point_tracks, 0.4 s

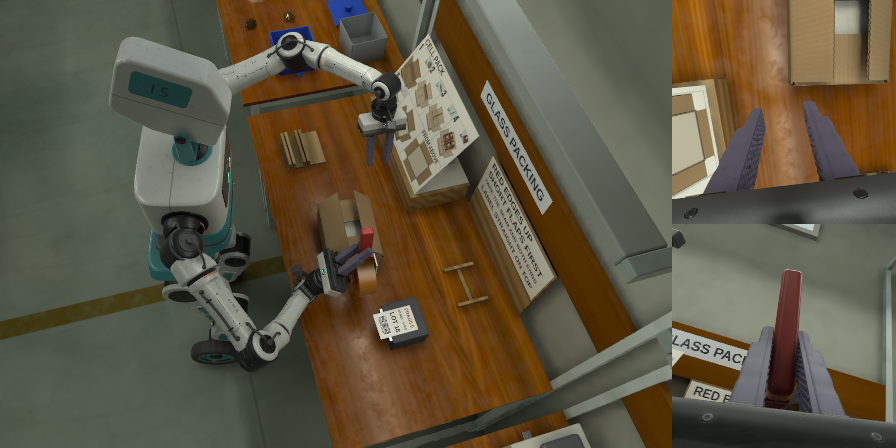R 84 62 1489, 68 -52 -51, 18 80 -57, 22. L 123 -191 1640, -3 65 76, -95 21 -22, 41. Base. Camera 2454, 5 -47 -88
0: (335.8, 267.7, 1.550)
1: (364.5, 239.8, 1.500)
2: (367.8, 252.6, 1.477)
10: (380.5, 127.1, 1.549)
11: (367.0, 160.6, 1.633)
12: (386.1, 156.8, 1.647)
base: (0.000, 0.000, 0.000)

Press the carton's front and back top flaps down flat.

0: (336.1, 267.6, 1.548)
1: (365.6, 242.9, 1.493)
2: (367.2, 249.0, 1.481)
10: (373.1, 132.3, 1.548)
11: (352.7, 166.3, 1.628)
12: (385.3, 162.1, 1.647)
